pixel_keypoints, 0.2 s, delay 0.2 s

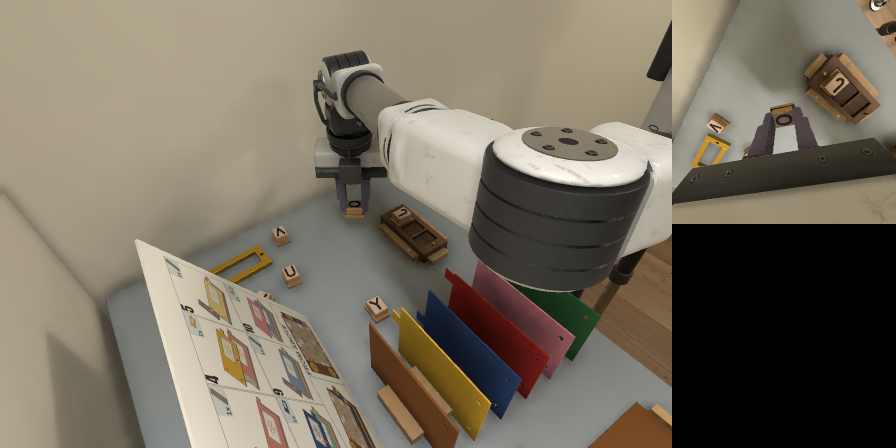R 32 -35 718, 8 71 70, 99 1 -12, 26. Base. Camera 1350, -8 -71 -70

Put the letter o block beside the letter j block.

R575389477567481472577475486
